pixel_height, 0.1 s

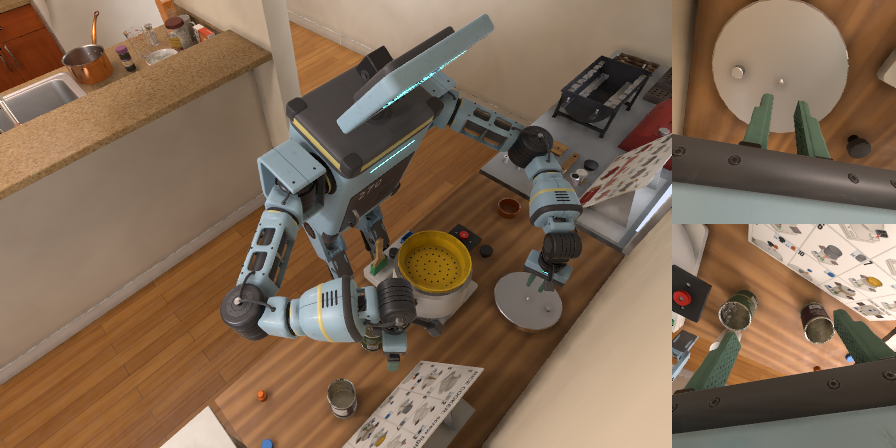R 68 899 347, 0 100 0, -5 0 -100, 100. L 527 1090 588, 0 100 0, -81 0 59, 24. Base. Camera 1209, -5 79 62, 100 7 0

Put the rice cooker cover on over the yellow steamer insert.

R391342310 L536285115500505500500 B500500500
